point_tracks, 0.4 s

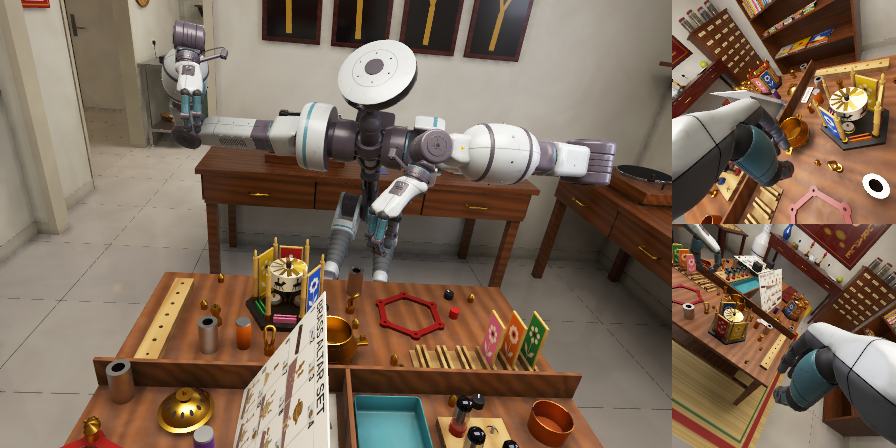R -407 -290 1232, -8 89 44, 13 45 -88, 24, tips 21 35 153, 30 80 155, 6 81 154. L 113 49 1021, -8 89 44, 64 -29 71, 20, tips 21 -38 153, 30 -78 154, 6 -78 154. Base. Camera 1475, 8 -89 -44
0: (191.6, 79.7, 1.179)
1: (195.6, 121.1, 1.251)
2: (193.2, 124.8, 1.212)
3: (0.021, 0.035, 0.153)
4: (0.030, 0.080, 0.155)
5: (0.006, 0.081, 0.154)
10: (388.7, 197.4, 0.969)
11: (386.5, 240.8, 1.036)
12: (377.2, 246.2, 1.007)
13: (0.021, -0.038, 0.153)
14: (0.030, -0.078, 0.154)
15: (0.006, -0.078, 0.154)
base: (0.000, 0.000, 0.000)

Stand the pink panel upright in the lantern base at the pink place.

0: (191.6, 79.8, 1.178)
1: (195.6, 121.2, 1.251)
2: (193.1, 124.9, 1.212)
3: (0.022, 0.035, 0.153)
4: (0.030, 0.080, 0.154)
10: (442.4, 211.9, 0.921)
11: (438.9, 257.6, 0.984)
12: (425.3, 260.8, 0.966)
13: (0.020, -0.038, 0.153)
